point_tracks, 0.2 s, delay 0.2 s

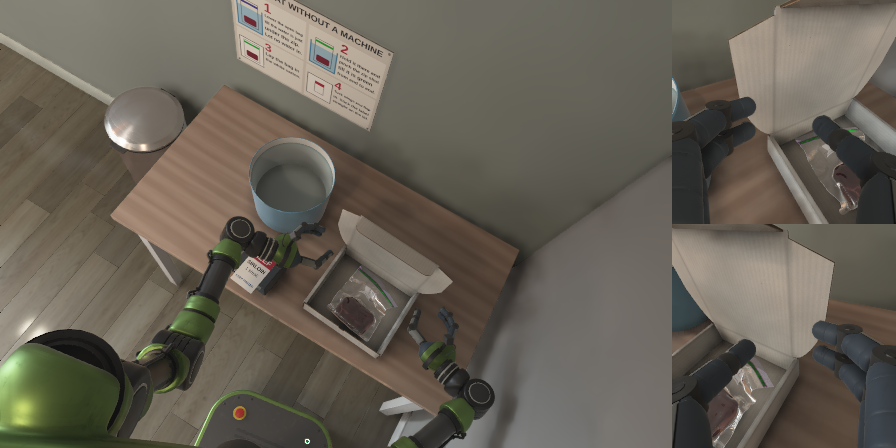R 244 235 1304, -2 -74 68, 99 6 10, 47, tips 0 -33 146, 12 32 147, -12 32 147. L -34 50 1347, 82 -17 55, 39 87 -31, 47, tips 0 33 145, 12 -31 146, -12 -31 146. Base. Camera 1481, 11 -38 -92
0: (436.9, 356.1, 1.223)
1: (416.7, 313.1, 1.300)
2: (442.1, 314.2, 1.307)
3: (0.000, -0.033, 0.146)
4: (0.012, 0.032, 0.147)
5: (-0.012, 0.032, 0.147)
10: (282.8, 250.8, 1.281)
11: (327.0, 252.9, 1.336)
12: (317.3, 230.8, 1.357)
13: (0.000, 0.033, 0.145)
14: (0.012, -0.031, 0.146)
15: (-0.012, -0.031, 0.146)
base: (0.000, 0.000, 0.000)

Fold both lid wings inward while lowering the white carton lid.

0: (443.6, 345.9, 1.234)
1: (422.5, 304.2, 1.312)
2: (447.8, 304.8, 1.319)
4: (0.012, 0.031, 0.147)
10: (288.4, 240.5, 1.295)
11: (332.1, 243.7, 1.349)
12: (322.8, 221.8, 1.371)
13: (0.000, 0.032, 0.145)
